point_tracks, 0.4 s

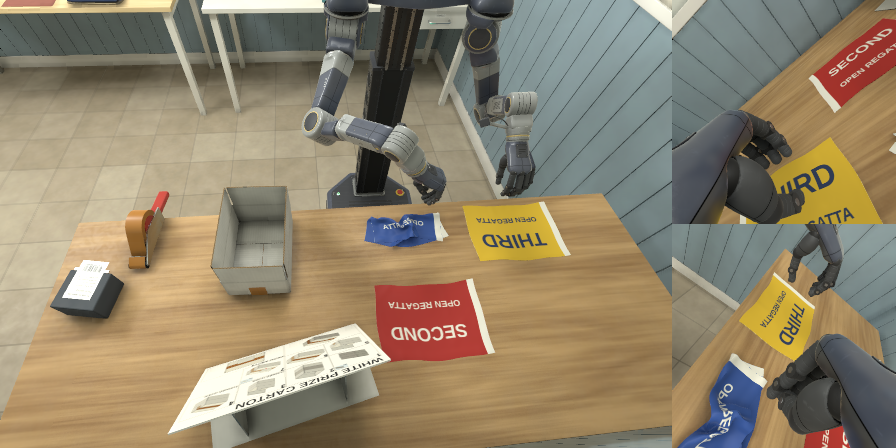R 255 -90 948, -3 54 84, 100 -3 6, 0, tips 14 51 117, 24 48 125, 3 48 125, -12 51 122, -28 53 110. L 509 -114 990, -2 68 73, -6 -73 68, 37, tips 15 -21 124, 21 -73 125, 4 -73 125, -12 -73 121, -28 -76 109. Base. Camera 1745, 3 -54 -84
0: (434.1, 163.9, 0.847)
1: (418.7, 192.3, 0.947)
2: (425.4, 192.2, 0.948)
3: (0.014, 0.051, 0.117)
4: (0.024, 0.048, 0.125)
5: (0.003, 0.048, 0.125)
6: (-0.012, 0.051, 0.122)
7: (-0.028, 0.053, 0.110)
10: (518.4, 152.8, 0.902)
11: (497.5, 179.7, 1.009)
12: (505.1, 191.9, 0.971)
13: (0.015, -0.021, 0.124)
14: (0.021, -0.073, 0.125)
15: (0.004, -0.073, 0.125)
16: (-0.012, -0.073, 0.121)
17: (-0.028, -0.076, 0.109)
base: (0.000, 0.000, 0.000)

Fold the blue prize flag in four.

0: (431.6, 170.6, 0.865)
1: (414.3, 197.8, 0.965)
2: (425.8, 197.6, 0.967)
3: (0.009, 0.028, 0.120)
4: (0.027, 0.067, 0.129)
5: (0.002, 0.063, 0.128)
6: (-0.013, 0.065, 0.122)
7: (-0.029, 0.065, 0.110)
10: (518.4, 152.7, 0.902)
11: (497.5, 179.6, 1.009)
12: (505.1, 191.9, 0.971)
13: (0.015, -0.020, 0.124)
16: (-0.012, -0.074, 0.121)
